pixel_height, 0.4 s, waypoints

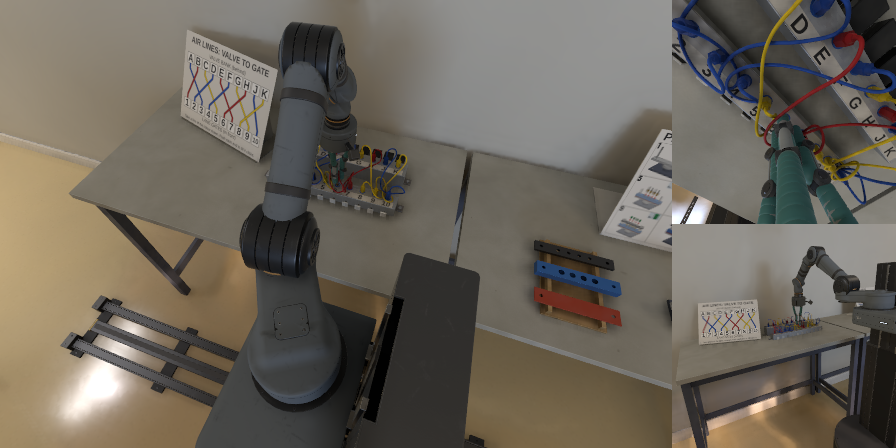R 3 720 682, 0 100 2, 32 -1 95, 13. Base. Camera 797, 0 82 57, 100 0 0

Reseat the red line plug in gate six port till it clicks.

R337175076499500500487
